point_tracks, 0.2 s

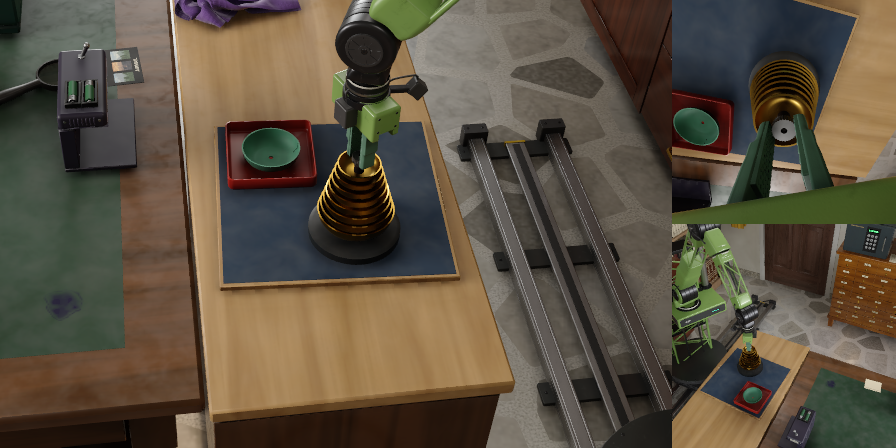R 37 -97 1714, -5 69 72, 54 63 -56, 24. Camera 1332, 5 -69 -72
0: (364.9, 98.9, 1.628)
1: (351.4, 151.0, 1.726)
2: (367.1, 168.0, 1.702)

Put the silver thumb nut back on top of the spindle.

0: (364.7, 99.2, 1.629)
1: (356.2, 150.9, 1.729)
2: (362.2, 169.0, 1.701)
